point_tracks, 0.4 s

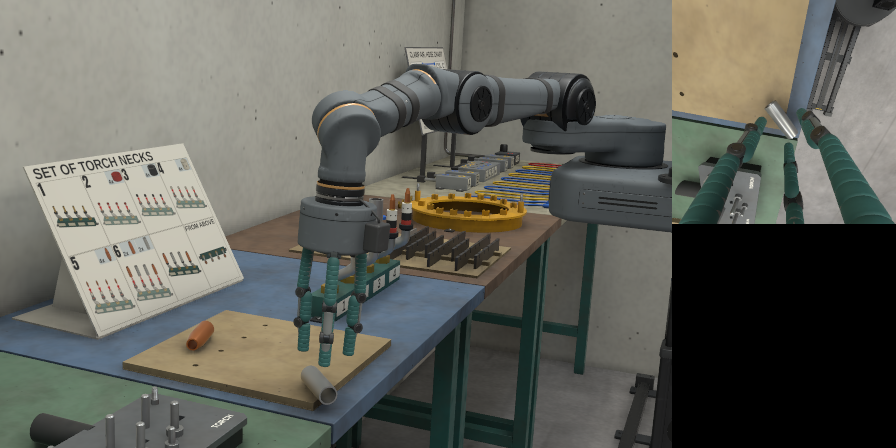R -14 166 1195, -9 98 17, 87 -1 48, 55. Base. Camera 475, 3 -98 -21
0: (332.9, 259.3, 1.174)
1: (299.9, 348.2, 1.177)
2: (349.3, 344.1, 1.213)
base: (0.000, 0.000, 0.000)

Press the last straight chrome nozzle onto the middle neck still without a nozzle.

0: (332.3, 259.1, 1.175)
1: (314.4, 353.5, 1.161)
2: (334.3, 338.7, 1.231)
